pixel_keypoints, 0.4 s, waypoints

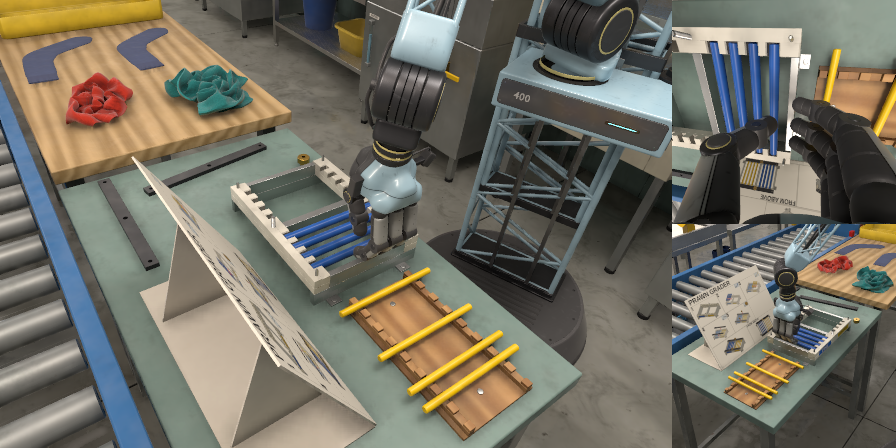R 56 18 850, -14 68 72, 55 66 -51, 17, tips 0 -21 175, 30 19 178, 0 19 178, -30 19 178. Base. Camera 1415, 5 -77 -63

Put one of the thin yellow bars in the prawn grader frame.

R572493470547554472558574475t500500500i500500500m500500500r500500500 B500500500
